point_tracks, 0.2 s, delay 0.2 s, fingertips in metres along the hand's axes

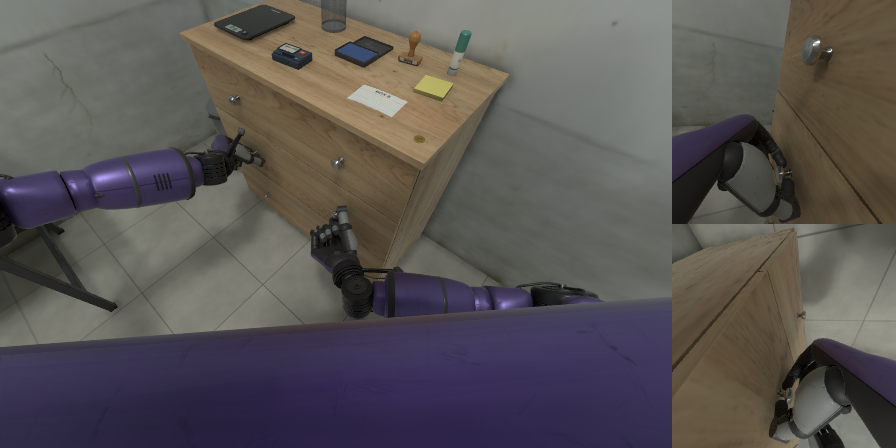R 2 -48 921, -12 -95 28, -29 30 91, 9, tips 28 57 194, 30 110 197, 11 75 124, -17 70 111, -37 69 100. L -336 -285 1093, 46 -6 89, 76 55 -35, 13, tips 29 -52 195, 30 -106 198, 11 -76 127, -17 -71 113, -37 -69 102. Camera 1227, 0 -55 -84
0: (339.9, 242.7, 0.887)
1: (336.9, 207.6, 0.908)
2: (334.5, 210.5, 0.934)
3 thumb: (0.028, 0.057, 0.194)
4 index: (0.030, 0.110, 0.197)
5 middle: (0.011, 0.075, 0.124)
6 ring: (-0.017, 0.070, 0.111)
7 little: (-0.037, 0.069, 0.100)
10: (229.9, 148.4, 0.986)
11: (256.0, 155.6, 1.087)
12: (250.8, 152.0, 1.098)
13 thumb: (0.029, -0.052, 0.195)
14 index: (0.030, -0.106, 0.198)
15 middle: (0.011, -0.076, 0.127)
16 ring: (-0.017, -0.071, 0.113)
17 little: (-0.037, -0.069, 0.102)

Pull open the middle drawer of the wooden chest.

0: (337.4, 245.6, 0.882)
1: (334.2, 210.7, 0.907)
2: (332.6, 212.6, 0.925)
3 thumb: (0.031, 0.073, 0.189)
4 index: (0.033, 0.093, 0.190)
5 middle: (0.011, 0.076, 0.115)
6 ring: (-0.018, 0.072, 0.103)
7 little: (-0.037, 0.071, 0.093)
10: (227.3, 150.2, 0.979)
11: (252.9, 156.7, 1.082)
12: (249.7, 154.5, 1.089)
13 thumb: (0.031, -0.071, 0.189)
14 index: (0.033, -0.087, 0.189)
15 middle: (0.011, -0.076, 0.119)
16 ring: (-0.017, -0.071, 0.105)
17 little: (-0.036, -0.070, 0.095)
